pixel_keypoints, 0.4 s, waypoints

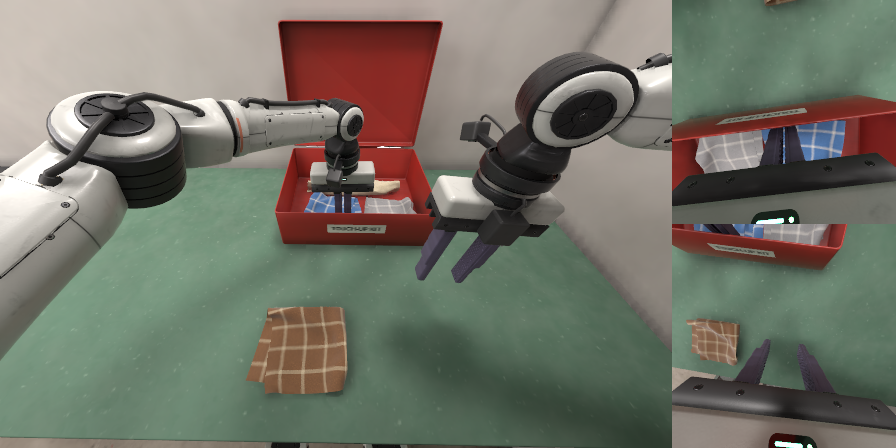R 169 77 381, -9 69 72, 100 8 5, 51. L 19 1 595, 4 70 71, -100 1 4, 4. Base. Head 0 46. Camera 1280, 0 -70 -72

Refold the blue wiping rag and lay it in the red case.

R641491500 L506457537501511532513511532 B500500500
